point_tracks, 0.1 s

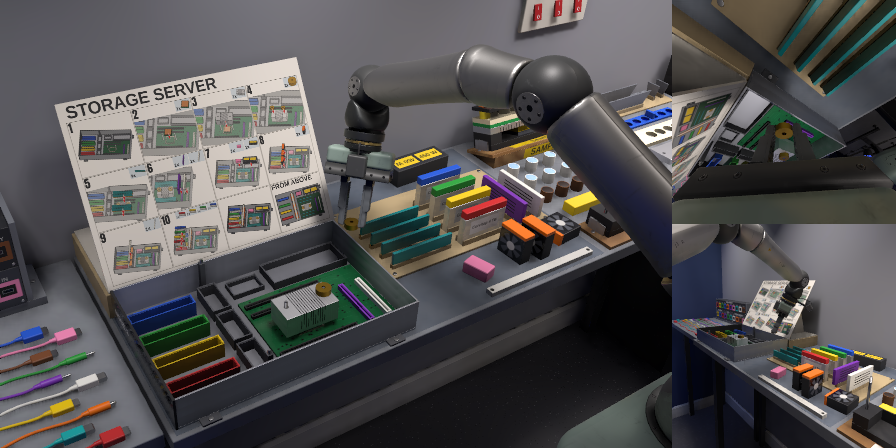R 28 -9 1280, -14 97 20, 97 17 -17, 24. Camera 825, 4 -82 -57
0: (361.3, 148.6, 1.256)
1: (338.9, 215.4, 1.284)
2: (363.8, 219.7, 1.277)

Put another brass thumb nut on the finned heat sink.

0: (345.0, 155.6, 1.236)
1: (337.9, 226.3, 1.258)
2: (349.6, 226.3, 1.260)
